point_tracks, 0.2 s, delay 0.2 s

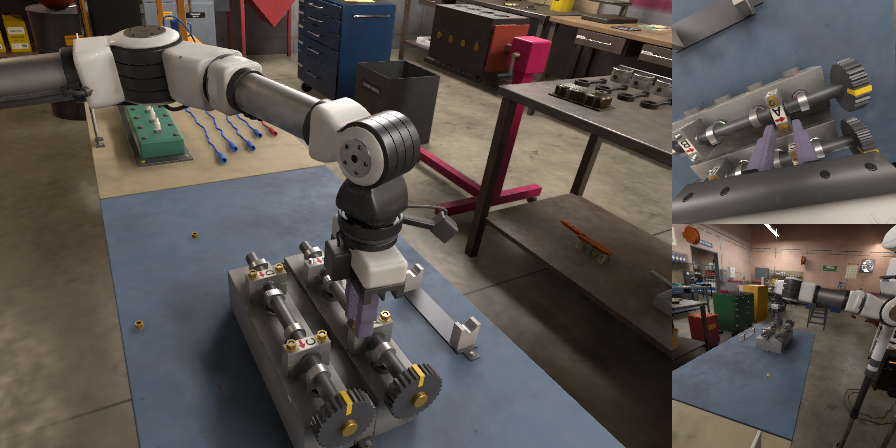R 28 116 587, -6 85 53, 32 52 -79, 24. Base. Camera 530, 6 -85 -52
0: (367.1, 235.7, 0.524)
1: (351.7, 305.4, 0.605)
2: (364.6, 329.5, 0.570)
base: (0.000, 0.000, 0.000)

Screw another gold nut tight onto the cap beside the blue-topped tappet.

0: (367.4, 228.1, 0.520)
1: (350.9, 297.6, 0.603)
2: (365.6, 325.2, 0.563)
